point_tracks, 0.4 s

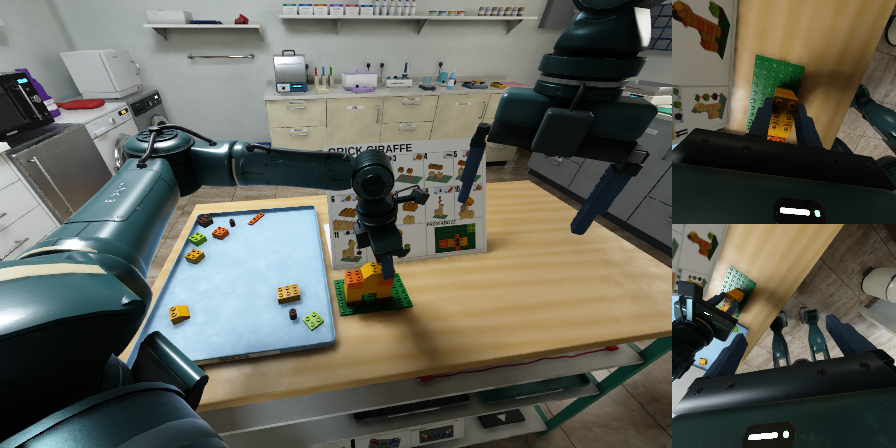R 218 -22 313, 0 81 59, 84 32 -43, 110. L 98 84 524, 21 77 61, 15 59 -79, 30. Base. Camera 483, 0 -81 -59
0: (571.3, 94.5, 0.242)
1: (460.5, 190.1, 0.341)
2: (585.9, 221.8, 0.285)
10: (377.4, 218.6, 0.451)
11: (387.8, 274.5, 0.504)
12: (380.2, 256.4, 0.544)
base: (0.000, 0.000, 0.000)

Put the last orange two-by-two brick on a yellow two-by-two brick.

0: (571.2, 94.7, 0.242)
1: (460.4, 190.3, 0.341)
2: (585.9, 222.0, 0.284)
10: (376.8, 218.0, 0.451)
11: (388.4, 276.7, 0.499)
12: (378.8, 253.7, 0.550)
